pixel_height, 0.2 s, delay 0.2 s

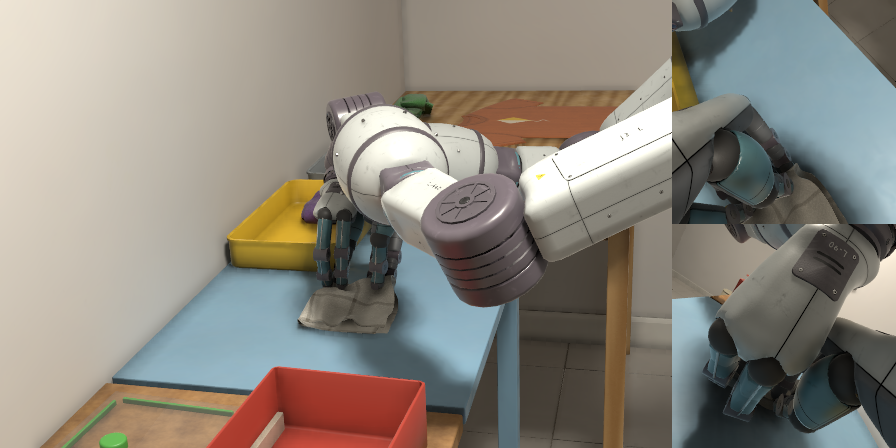R -37 610 1496, -12 90 -43, -25 -44 -86, 0, tips 22 52 152, 31 65 154, 7 62 153. L 31 608 1479, -13 89 -45, -25 -47 -85, 0, tips 18 -49 153, 29 -67 155, 4 -66 155. Base. Camera 645, -2 33 94, 100 6 0

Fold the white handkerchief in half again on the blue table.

R337279030503500499513t500484501i499514501m499518501 L381279032503500499512t503512500i501488499m501486499 B500500500
